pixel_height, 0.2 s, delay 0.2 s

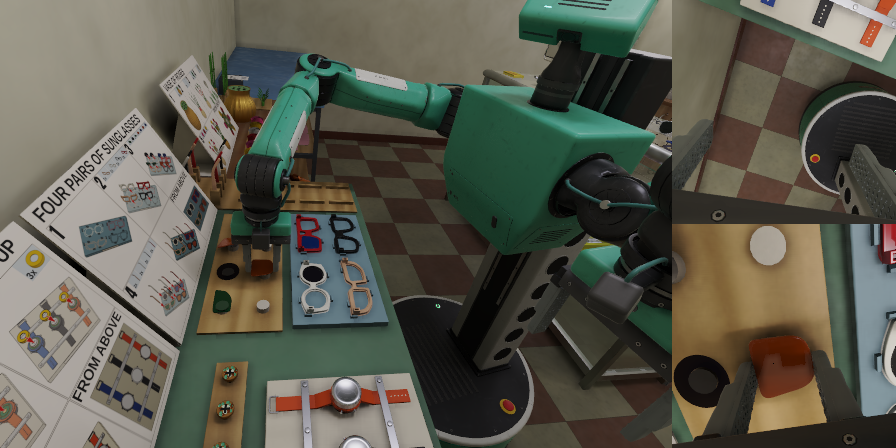R -100 504 558, 0 100 0, 99 0 13, 45. L 292 301 215, 0 100 0, -30 0 95, 110. Base. Camera 524, 6 57 82, 99 -11 0

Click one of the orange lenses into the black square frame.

R286242042500500500492 L582368223500500500500
